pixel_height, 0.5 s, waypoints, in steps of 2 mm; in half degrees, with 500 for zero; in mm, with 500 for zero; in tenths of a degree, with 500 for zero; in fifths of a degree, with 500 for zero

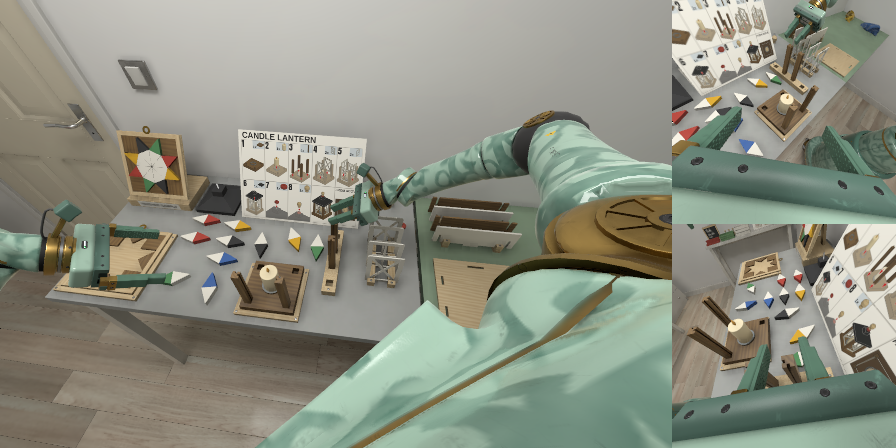R -4 550 514, -84 54 9, 11 1 99, 39. L -363 459 316, 72 58 39, 47 1 -88, 110. Base. Head -38 49. Camera 1544, 0 76 66, 100 0 0

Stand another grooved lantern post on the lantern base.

R331225472502501500500 L154254542 B500500500 E501500
